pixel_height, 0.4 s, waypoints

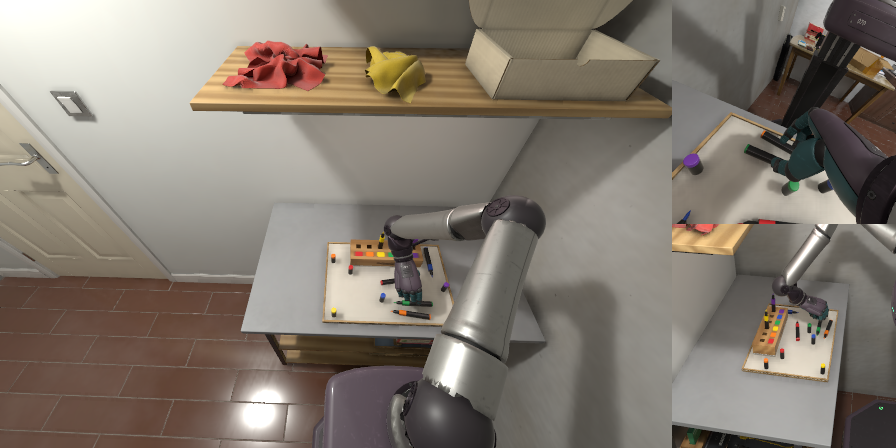R 261 800 386, 32 94 -13, -5 -12 -99, 15, tips 15 26 125, 15 67 126, 6 44 74, -10 40 66, -21 39 59. Base. Camera 868, 0 76 65, 100 0 0

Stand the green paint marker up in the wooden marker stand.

R414301030500500500501t499500500i500500500m500499499r500500500l500500500 B500500500
